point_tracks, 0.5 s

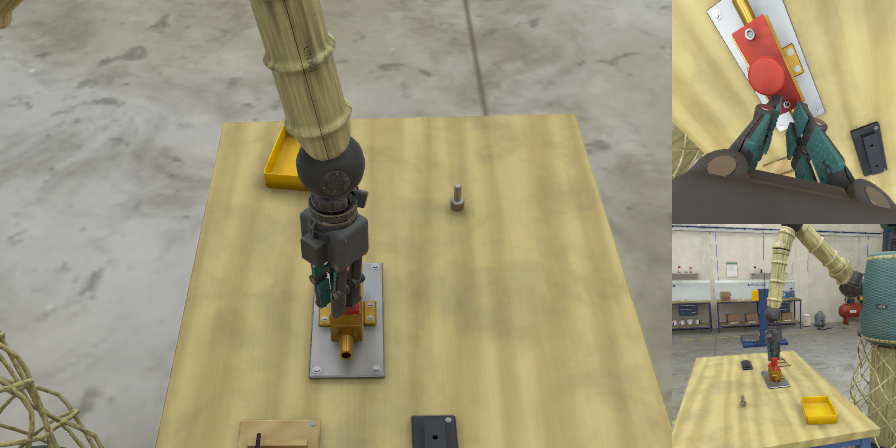R 3 100 1300, 4 76 65, 71 43 -55, 18. Base. Camera 1026, -5 -76 -65
0: (333.4, 229.5, 1.223)
1: (327.5, 287.1, 1.311)
2: (346.8, 299.8, 1.290)
base: (0.000, 0.000, 0.000)

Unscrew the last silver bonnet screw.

0: (333.5, 237.3, 1.231)
1: (327.8, 293.8, 1.319)
2: (346.9, 306.7, 1.298)
